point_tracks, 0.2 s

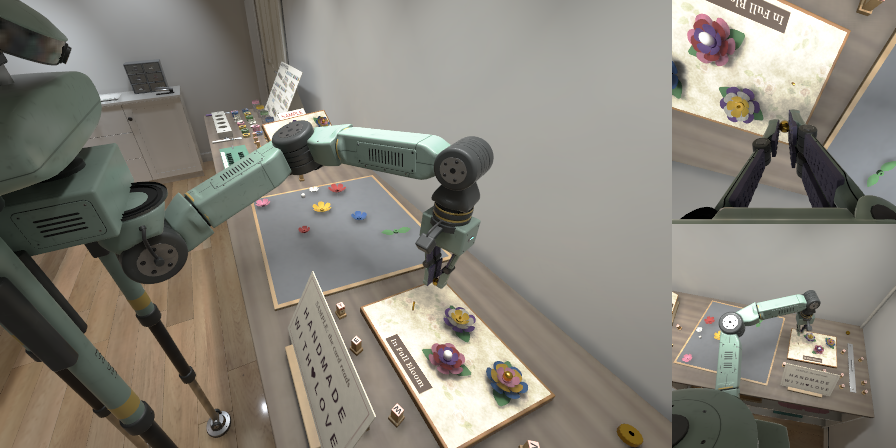R 204 106 621, 3 81 58, -67 -42 62, 11. Base. Camera 1406, -4 -81 -58
0: (447.6, 227.5, 0.551)
1: (443.6, 279.7, 0.611)
2: (430.0, 271.6, 0.630)
base: (0.000, 0.000, 0.000)

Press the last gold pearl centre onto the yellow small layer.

0: (467.8, 243.0, 0.519)
1: (459.3, 294.8, 0.583)
2: (449.8, 289.0, 0.595)
